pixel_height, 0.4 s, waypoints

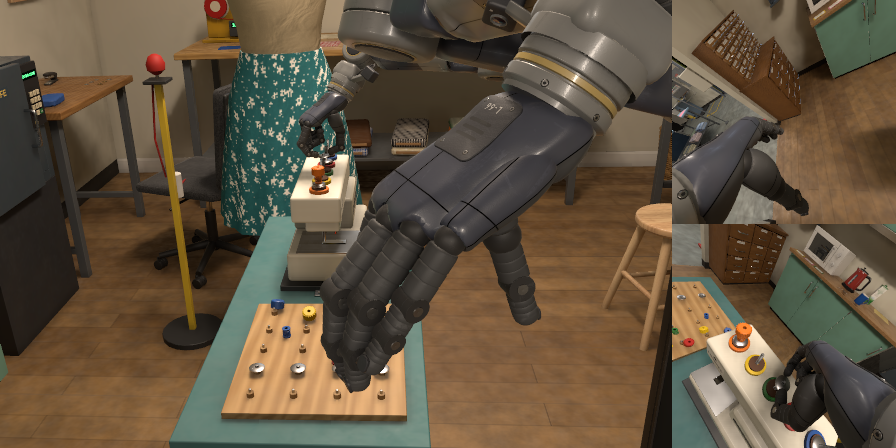R -44 426 1368, 5 99 -12, -94 0 -35, 11, tips 17 28 106, 18 64 108, 6 45 64, -10 43 57, -22 42 51. L 51 210 337, 0 100 0, 95 0 31, 96, tips 15 12 123, 21 -106 124, 4 -106 125, -13 -107 122, -28 -104 102. Base. Camera 661, -2 39 92, 100 4 0

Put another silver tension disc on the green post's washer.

R323162225500500500489t499502498i501495497m500499499r500500500l500500500 L437325452500500500500
